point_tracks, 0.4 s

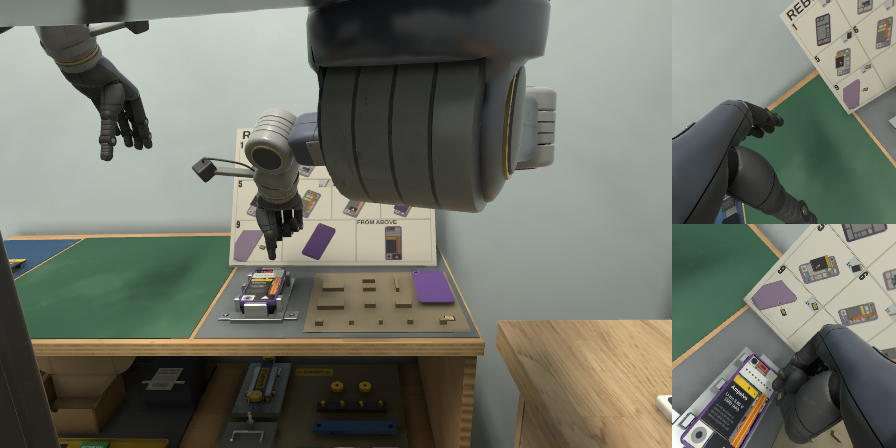R -108 51 775, 3 95 31, -15 -30 94, 0, tips 21 44 81, 17 48 124, 6 44 74, -10 40 66, -22 38 60. L -325 -120 696, 3 95 31, -5 31 -95, 96, tips 15 12 123, 21 -106 124, 4 -106 125, -13 -107 122, -28 -104 102. Base. Camera 362, -3 -95 -31
0: (267.2, 185.0, 0.738)
1: (272.5, 254.7, 0.766)
2: (272.4, 250.5, 0.785)
3: (0.021, 0.044, 0.081)
4: (0.017, 0.048, 0.124)
5: (0.006, 0.044, 0.074)
6: (-0.010, 0.040, 0.066)
7: (-0.022, 0.038, 0.060)
10: (111.6, 63.9, 0.659)
11: (105.9, 151.6, 0.641)
12: (143.0, 140.7, 0.751)
13: (0.015, 0.012, 0.123)
14: (0.021, -0.106, 0.124)
15: (0.004, -0.106, 0.125)
16: (-0.013, -0.107, 0.122)
17: (-0.028, -0.104, 0.102)
base: (0.000, 0.000, 0.000)

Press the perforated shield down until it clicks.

0: (267.0, 186.1, 0.740)
1: (272.3, 255.8, 0.768)
2: (272.5, 251.6, 0.787)
4: (0.017, 0.049, 0.125)
6: (-0.010, 0.040, 0.067)
10: (111.7, 63.8, 0.659)
11: (106.0, 151.5, 0.641)
12: (143.1, 140.5, 0.751)
